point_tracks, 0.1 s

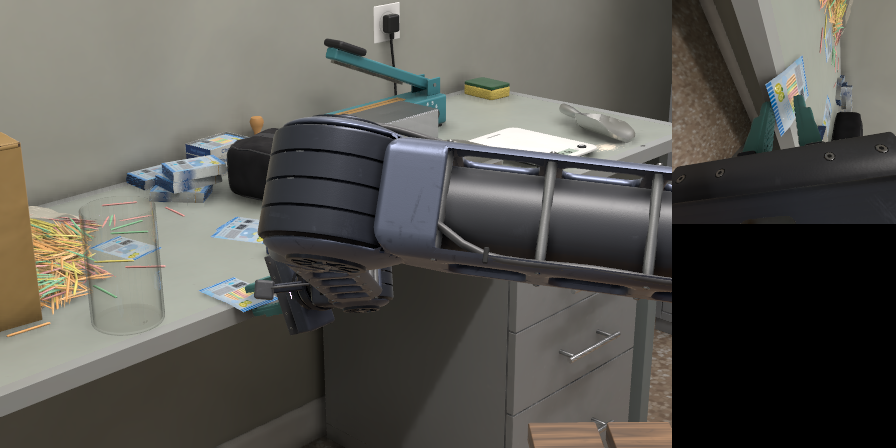R -108 105 1574, -62 18 77, -32 -95 -3, 23. Camera 648, -3 -94 -35
0: (309.3, 285.6, 1.482)
1: (263.0, 312.1, 1.574)
2: (253.2, 282.9, 1.573)

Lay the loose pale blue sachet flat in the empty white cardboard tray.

0: (309.4, 285.7, 1.482)
1: (262.9, 311.7, 1.574)
2: (253.4, 283.5, 1.573)
